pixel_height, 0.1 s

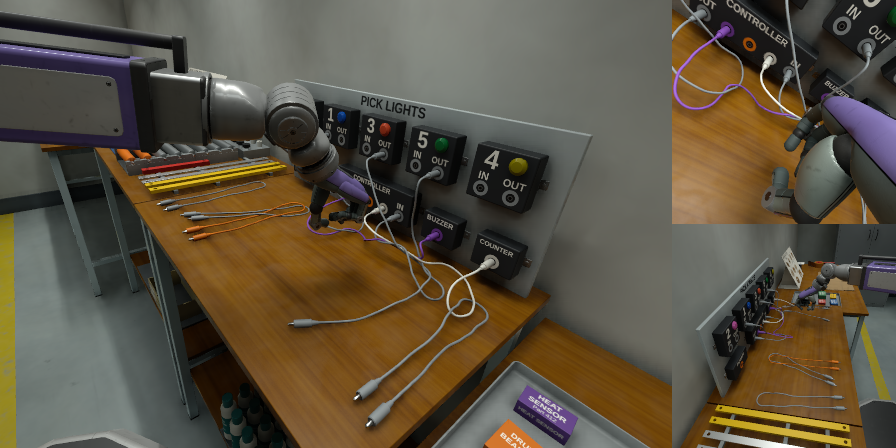R 12 287 541, -9 100 4, 83 5 56, 6, tips 17 30 104, 18 65 105, 7 36 87, -9 31 78, -18 33 70. Base. Camera 390, 3 46 89, 100 -6 0

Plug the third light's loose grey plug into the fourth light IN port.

R329245081493469496501t500500500i500500500m499500499r500500499l501500500 B500500500
